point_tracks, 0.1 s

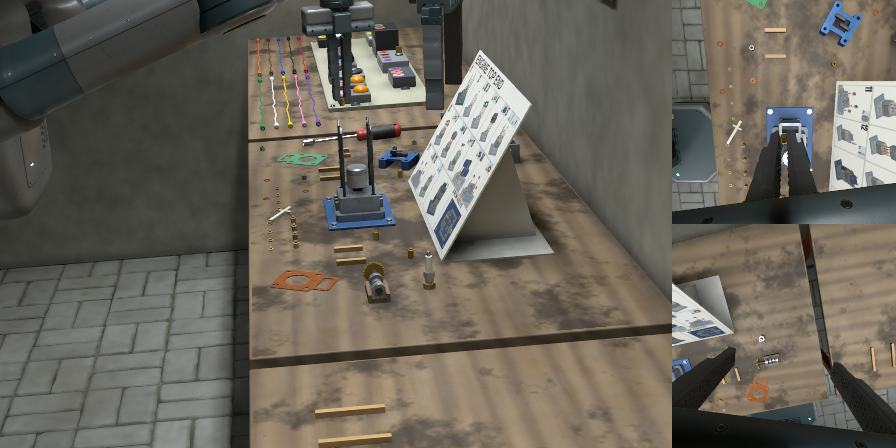R 154 -193 1551, 6 93 36, -28 37 -89, 128. L 11 -248 2073, 5 93 36, 97 -13 19, 9. Base. Camera 734, -6 -93 -36
0: (441.9, 2.4, 1.507)
1: (453.1, 74.4, 1.617)
2: (433.3, 100.9, 1.485)
10: (337.4, 29.4, 2.029)
11: (347.9, 91.4, 2.075)
12: (333.3, 93.0, 2.070)
base: (0.000, 0.000, 0.000)

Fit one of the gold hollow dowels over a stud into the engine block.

0: (441.7, 2.2, 1.509)
1: (453.2, 74.5, 1.617)
2: (433.4, 100.5, 1.486)
10: (353.2, 25.0, 1.965)
11: (360.6, 89.1, 2.013)
12: (351.5, 91.0, 2.003)
